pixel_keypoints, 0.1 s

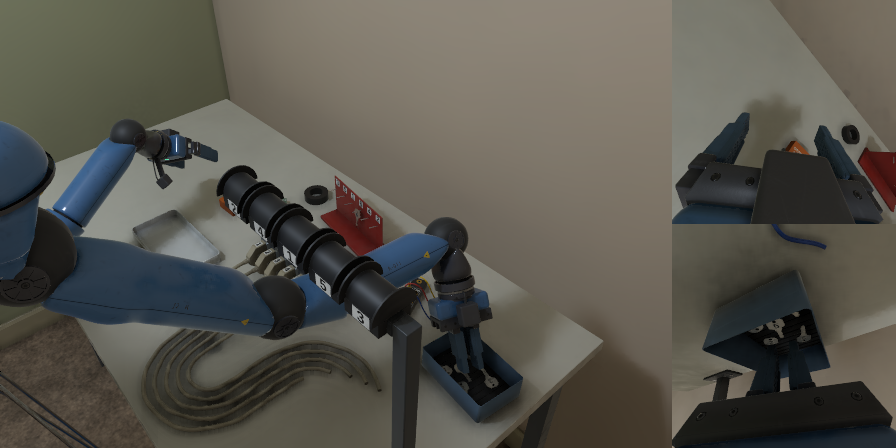R 234 243 1027, 21 97 10, 96 -22 20, 17. L -348 -162 1461, 45 12 89, 89 -11 -43, 94. Camera 887, -5 -78 -62

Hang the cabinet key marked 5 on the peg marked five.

R619620508622721508641713508
